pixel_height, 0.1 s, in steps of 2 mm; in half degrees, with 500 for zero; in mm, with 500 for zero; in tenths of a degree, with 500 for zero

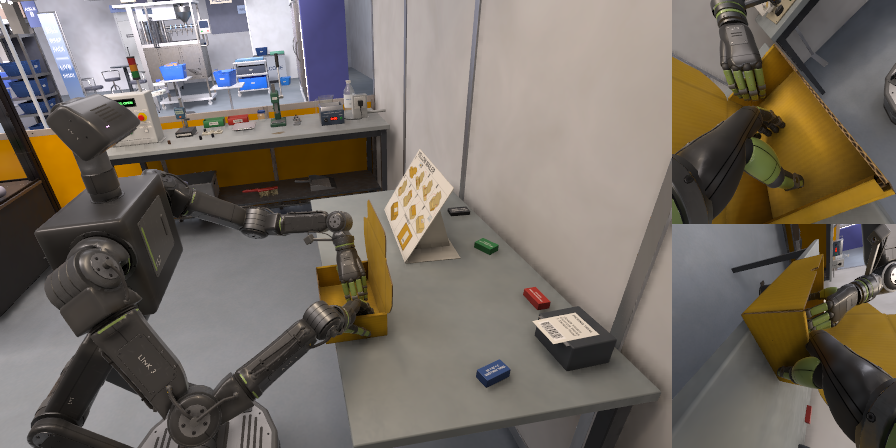R 23 722 739, 63 77 8, -13 0 99, 5, tips 14 50 124, 21 69 125, 4 70 125, -12 70 121, -27 70 109. L -14 732 912, 9 100 3, -12 -2 99, 81, tips 15 1 124, 20 -95 125, 4 -94 125, -12 -95 122, -27 -92 108. Base. Camera 1530, -4 47 88, 100 8 0

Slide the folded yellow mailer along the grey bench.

R365334401499500500495t502513494i500492498m500496498r500498500l500499500 L349294397501500501498t500499500i502503501m500500500r500500500l499497499 B500500500
